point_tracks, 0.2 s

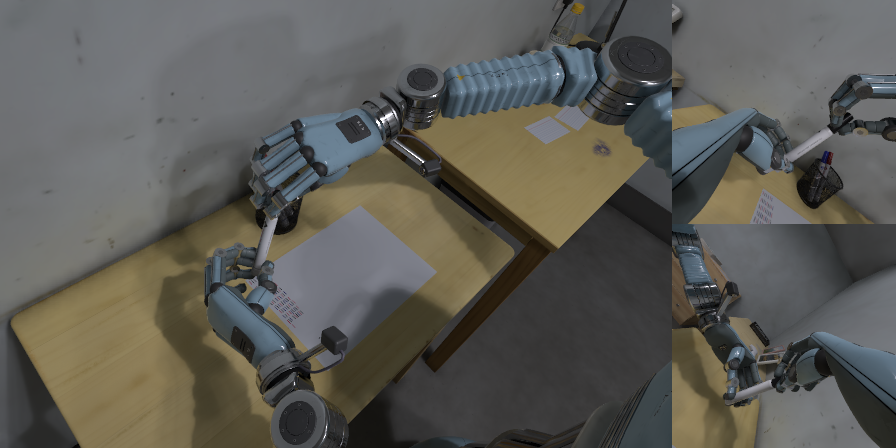R -74 -29 579, -63 56 54, -53 21 -83, 4, tips 14 82 125, 25 103 127, 6 103 127, -11 96 122, -28 99 106. L -114 56 627, 30 -47 83, 91 39 -11, 9, tips 14 -75 126, 25 -100 127, 7 -101 127, -11 -95 123, -28 -97 106. Camera 665, 18 -62 -76
0: (336.5, 141.5, 0.514)
1: (285.0, 199.7, 0.589)
2: (273.6, 202.7, 0.569)
3: (0.014, 0.082, 0.125)
4: (0.025, 0.103, 0.127)
5: (0.006, 0.103, 0.127)
6: (-0.011, 0.096, 0.122)
7: (-0.028, 0.099, 0.106)
10: (210.8, 316.5, 0.528)
11: (264.6, 266.4, 0.626)
12: (246.3, 258.1, 0.629)
13: (0.014, -0.075, 0.126)
14: (0.025, -0.100, 0.127)
15: (0.007, -0.101, 0.127)
16: (-0.011, -0.095, 0.123)
17: (-0.028, -0.097, 0.106)

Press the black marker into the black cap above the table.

0: (332.7, 153.3, 0.523)
1: (282.5, 209.6, 0.597)
2: (273.0, 212.6, 0.580)
3: (0.018, 0.098, 0.119)
4: (0.024, 0.089, 0.123)
5: (0.006, 0.095, 0.126)
6: (-0.011, 0.096, 0.123)
10: (212.8, 310.6, 0.524)
11: (264.4, 259.3, 0.621)
12: (251.8, 253.4, 0.623)
13: (0.017, -0.092, 0.118)
14: (0.023, -0.088, 0.124)
15: (0.006, -0.092, 0.125)
16: (-0.011, -0.094, 0.123)
